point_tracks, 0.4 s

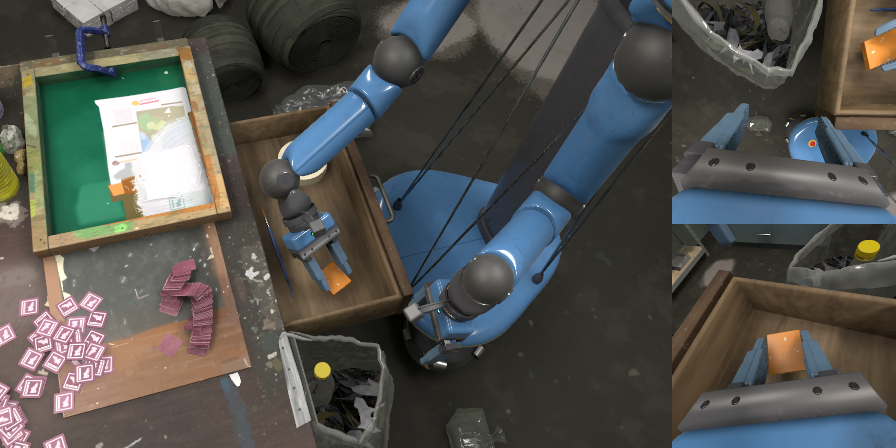R -4 103 1188, 45 83 32, -74 55 -39, 47. L 158 193 1084, -31 49 81, -14 -87 47, 94. Camera 1129, 8 -50 -86
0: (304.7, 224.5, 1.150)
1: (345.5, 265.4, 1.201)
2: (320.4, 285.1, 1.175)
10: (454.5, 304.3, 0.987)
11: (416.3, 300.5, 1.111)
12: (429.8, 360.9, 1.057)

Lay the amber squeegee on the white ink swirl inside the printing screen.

0: (305.2, 222.8, 1.145)
1: (343.9, 265.6, 1.194)
2: (323.2, 281.9, 1.173)
10: (454.4, 304.5, 0.987)
11: (416.2, 300.7, 1.111)
12: (429.7, 361.0, 1.057)
